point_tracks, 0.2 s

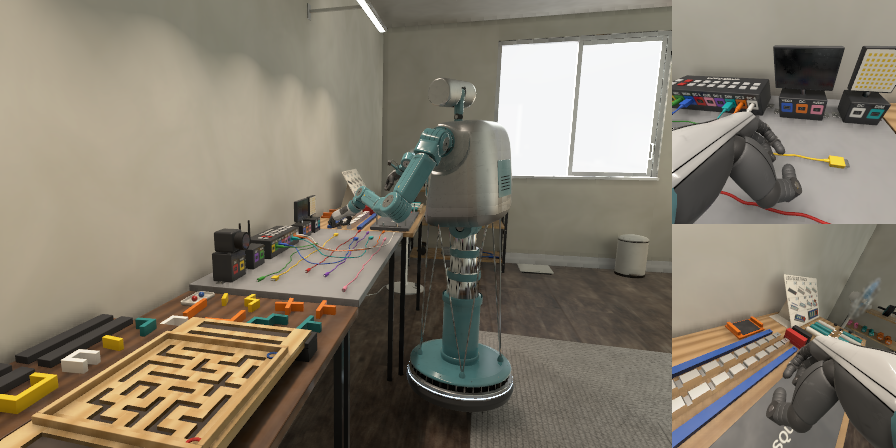R 272 -179 2410, -42 90 14, -6 -18 98, 9, tips 18 30 106, 18 64 108, 6 43 74. L 17 13 2043, -2 67 74, 97 -16 17, 9, tips 18 -29 107, 18 -64 108, 6 -43 74. Base. Camera 436, 0 -98 -18
0: (394.2, 170.4, 2.394)
1: (385.1, 190.6, 2.396)
2: (384.2, 190.1, 2.424)
3: (0.018, 0.030, 0.106)
4: (0.018, 0.064, 0.108)
5: (0.006, 0.043, 0.074)
10: (339.5, 208.0, 1.954)
11: (341.8, 225.3, 2.046)
12: (335.7, 226.4, 2.041)
13: (0.018, -0.029, 0.107)
14: (0.018, -0.064, 0.108)
15: (0.006, -0.043, 0.074)
base: (0.000, 0.000, 0.000)

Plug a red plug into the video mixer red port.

0: (394.3, 170.4, 2.394)
1: (385.1, 190.7, 2.396)
2: (384.2, 190.1, 2.424)
10: (343.2, 206.8, 1.992)
11: (347.3, 224.0, 2.082)
12: (341.1, 224.6, 2.081)
13: (0.017, -0.030, 0.107)
14: (0.017, -0.064, 0.108)
